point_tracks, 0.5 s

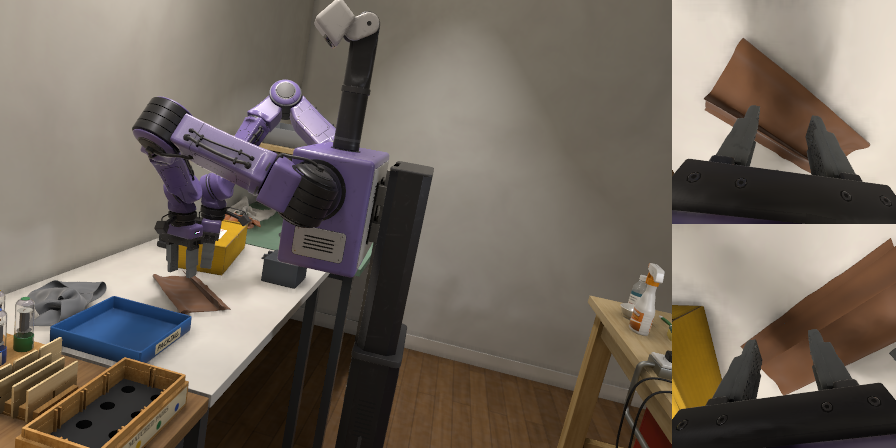R -355 98 1467, -18 95 25, 15 28 -95, 52. L -393 116 1360, -9 96 25, -88 -19 44, 52. Base. Camera 554, 17 -96 -22
0: (211.6, 217.2, 1.436)
1: (207.2, 254.2, 1.501)
2: (205.0, 263.3, 1.432)
10: (181.6, 223.0, 1.330)
11: (170.5, 265.1, 1.376)
12: (191.7, 271.6, 1.344)
base: (0.000, 0.000, 0.000)

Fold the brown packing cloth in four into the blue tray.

0: (221.2, 218.2, 1.428)
1: (209.6, 256.1, 1.482)
2: (218.7, 265.2, 1.420)
10: (170.5, 218.6, 1.337)
11: (162.6, 259.2, 1.394)
12: (174.5, 268.5, 1.339)
